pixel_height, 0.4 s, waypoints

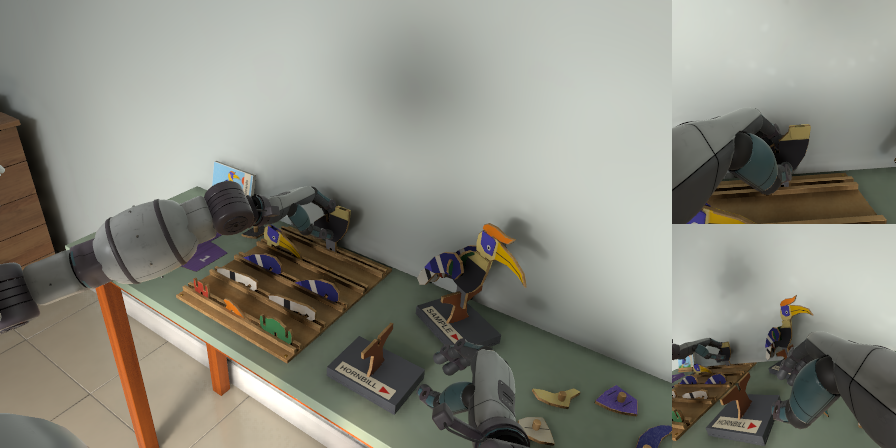R 163 609 574, -44 62 65, 63 -31 72, 36, tips 22 30 153, 34 86 154, 9 87 154. L -10 625 1023, 63 77 8, -36 38 -85, 12, tips 24 -52 149, 33 -85 154, 9 -85 154. Base. Camera 697, 1 51 86, 100 -1 0

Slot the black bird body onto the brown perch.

R437376087500500500501t500500501i500500500m500500500 L327230072500500500488t503480493m500500500 B500500500
